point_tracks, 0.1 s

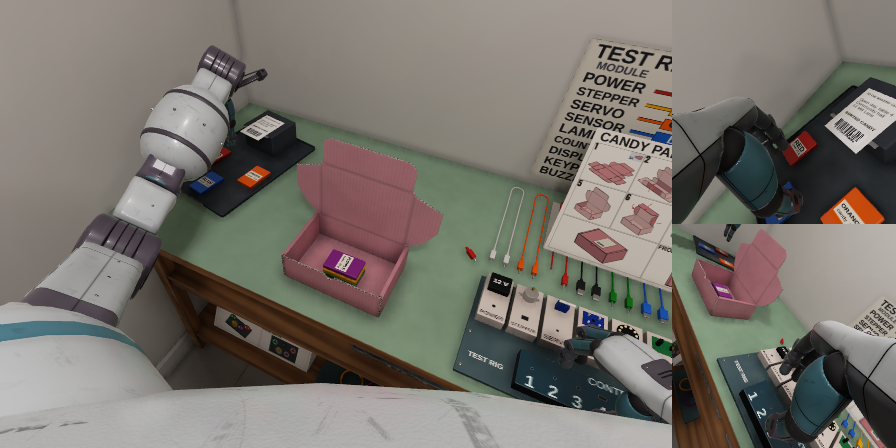R 373 241 595, 1 52 85, -19 -84 51, 60, tips 21 18 153, 30 98 155, 5 98 154. L -307 -242 1086, 0 70 71, 67 53 -52, 60, tips 22 -18 153, 30 -98 154, 6 -99 154. Base. Camera 1558, 1 -69 -72
0: (637.5, 368.2, 0.493)
1: (600.1, 414.5, 0.575)
2: (572.8, 358.1, 0.616)
3: (0.021, 0.018, 0.153)
4: (0.030, 0.098, 0.155)
5: (0.005, 0.098, 0.154)
10: (212.0, 92.3, 1.000)
11: (229.5, 139.9, 1.065)
12: (214.1, 127.7, 1.107)
13: (0.022, -0.018, 0.153)
14: (0.030, -0.098, 0.154)
15: (0.006, -0.099, 0.154)
base: (0.000, 0.000, 0.000)

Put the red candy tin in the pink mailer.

0: (637.7, 368.3, 0.493)
1: (600.3, 414.6, 0.575)
2: (572.9, 358.1, 0.616)
3: (0.021, 0.017, 0.153)
10: (206.2, 87.7, 1.033)
11: (224.6, 133.3, 1.102)
12: (207.1, 122.4, 1.138)
14: (0.030, -0.099, 0.154)
15: (0.006, -0.098, 0.154)
